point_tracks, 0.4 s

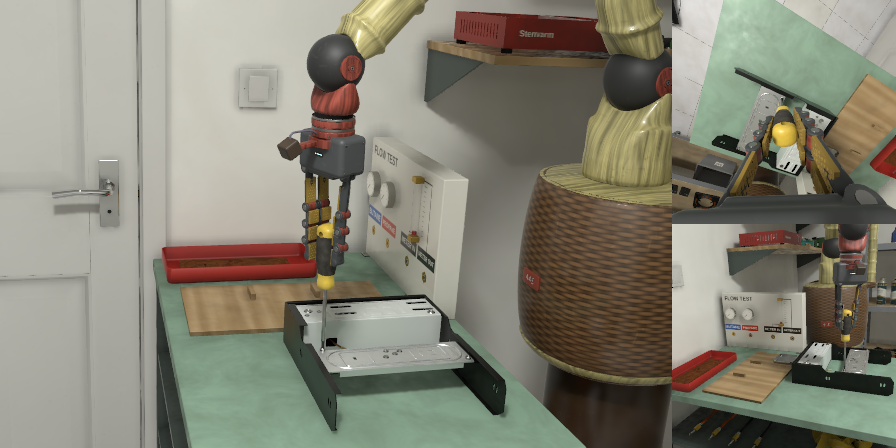R -13 36 1289, -5 94 32, -69 -27 67, 31. Camera 620, 5 -96 -27
0: (330.1, 170.6, 1.250)
1: (338.2, 251.9, 1.272)
2: (315.3, 242.4, 1.306)

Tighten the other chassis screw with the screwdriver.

0: (331.3, 166.1, 1.248)
1: (338.2, 246.2, 1.276)
2: (315.7, 239.6, 1.298)
